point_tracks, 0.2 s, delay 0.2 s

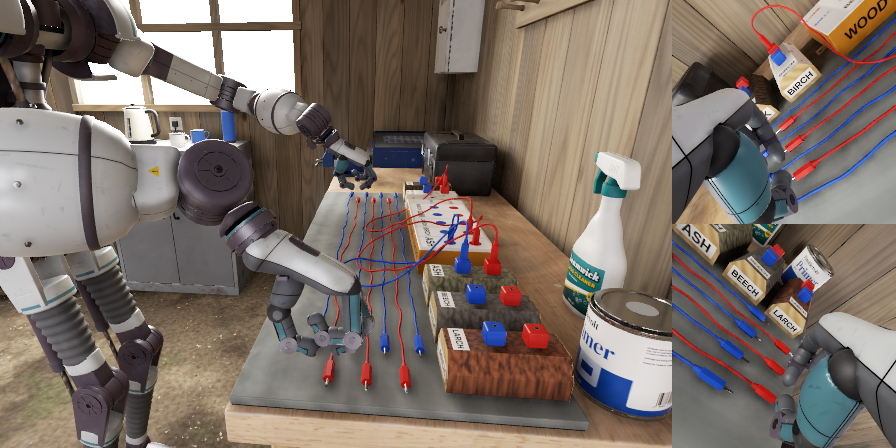R -15 167 505, 5 99 13, 99 -3 -11, 3, tips 24 41 134, 27 75 136, 9 54 93. L 68 -112 1287, 10 86 50, -99 4 12, 3, tips 24 -41 133, 26 -76 136, 8 -54 93. Base. Camera 377, 0 -94 -33
0: (317.5, 262.2, 0.489)
1: (313.5, 355.4, 0.506)
2: (331.9, 355.5, 0.503)
3: (0.024, 0.041, 0.134)
4: (0.027, 0.075, 0.136)
5: (0.009, 0.054, 0.093)
10: (353.4, 152.7, 1.227)
11: (352.6, 188.4, 1.289)
12: (359.8, 188.0, 1.286)
13: (0.024, -0.041, 0.133)
14: (0.026, -0.076, 0.136)
15: (0.008, -0.054, 0.093)
base: (0.000, 0.000, 0.000)

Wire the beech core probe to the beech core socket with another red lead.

0: (321.8, 281.1, 0.505)
1: (318.3, 368.2, 0.529)
2: (336.1, 368.3, 0.526)
10: (354.5, 163.2, 1.231)
11: (353.4, 199.2, 1.286)
12: (360.6, 198.9, 1.283)
14: (0.027, -0.075, 0.136)
